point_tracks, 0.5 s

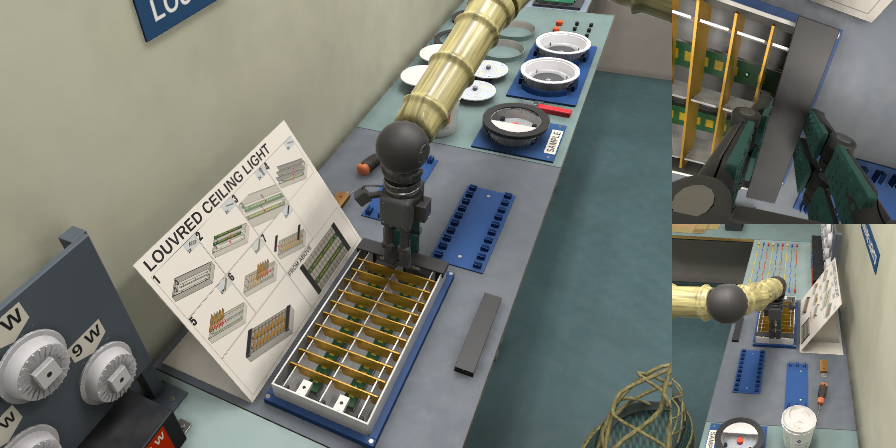R 125 49 1062, 7 75 66, 45 -61 65, 31. Camera 812, -8 -75 -66
0: (401.1, 199.4, 0.983)
1: (395.7, 257.3, 1.045)
2: (405.8, 240.1, 1.078)

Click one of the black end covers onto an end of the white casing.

0: (401.3, 203.4, 0.989)
1: (399.0, 255.5, 1.061)
2: (403.0, 248.6, 1.074)
